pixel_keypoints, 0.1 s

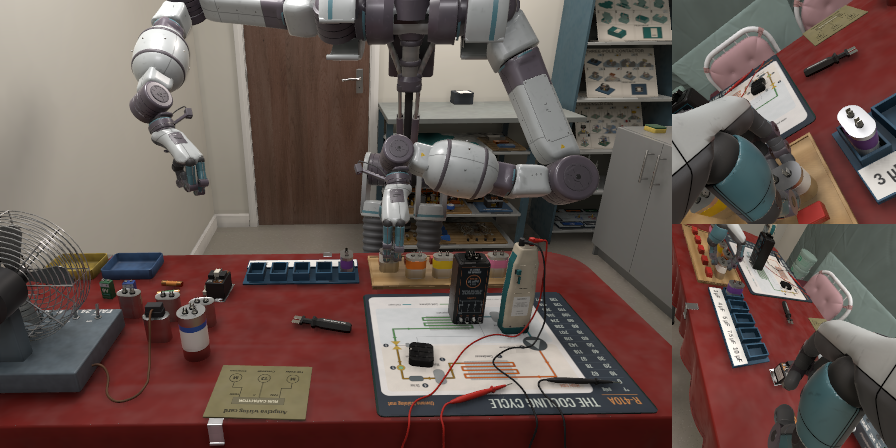R -375 -78 1224, 0 92 38, 70 27 -66, 10, tips 24 37 133, 26 80 136, 8 54 93. L 139 69 1202, 0 92 40, -3 -40 92, 27, tips 21 -33 153, 34 -81 155, 9 -81 154. Base. Camera 600, -1 -92 -39

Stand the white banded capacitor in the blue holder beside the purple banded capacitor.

R350386500t500500500i500500500m500500499 L555474500552535494554543506t502474492i499513496m500509496 B500500500
